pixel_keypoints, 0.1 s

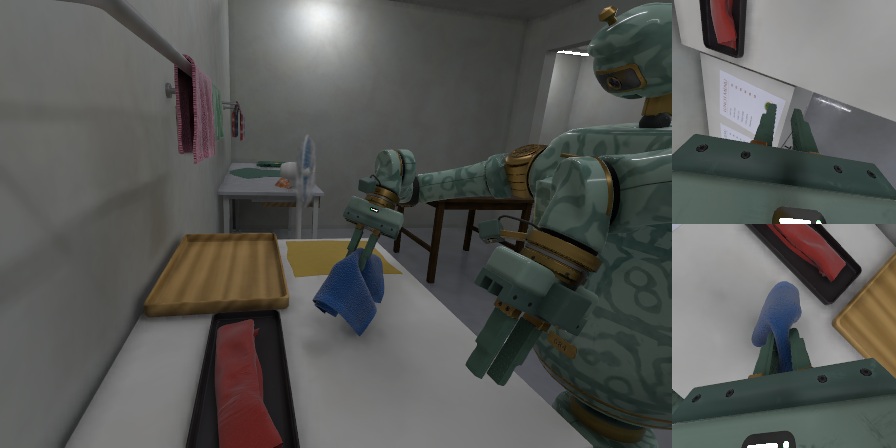R 37 75 702, -40 91 -14, -89 -35 28, 17. L 166 154 383, -45 88 13, 86 40 32, 22. Base. Camera 386, 6 -96 -26

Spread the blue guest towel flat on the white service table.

R541474500525559501510551499 B500500500
